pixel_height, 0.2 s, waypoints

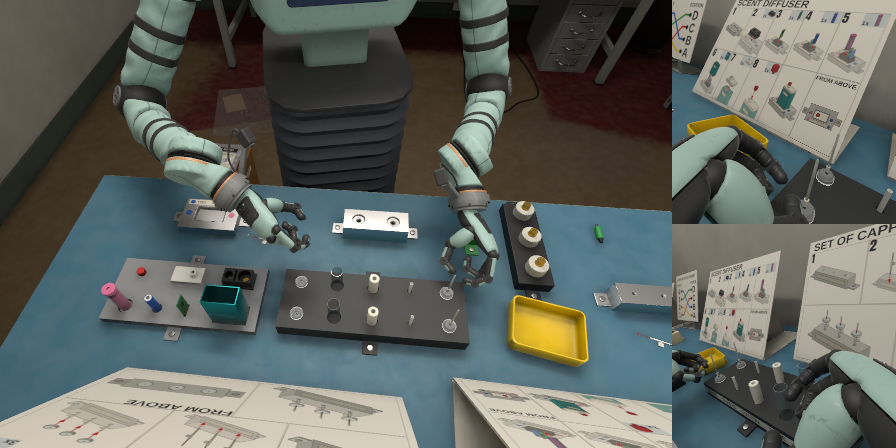R -49 510 365, 81 56 18, 22 -1 -98, 18, tips 13 18 91, 14 61 91, 5 37 63. L 188 560 298, -52 60 -61, -76 0 65, 6, tips 15 -26 90, 15 -53 92, 5 -37 63. Camera 618, -1 81 59, 100 1 0

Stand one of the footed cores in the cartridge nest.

Rt500500501i500500500m500499500 L448290044500500500501t501501500i500500500m500500500
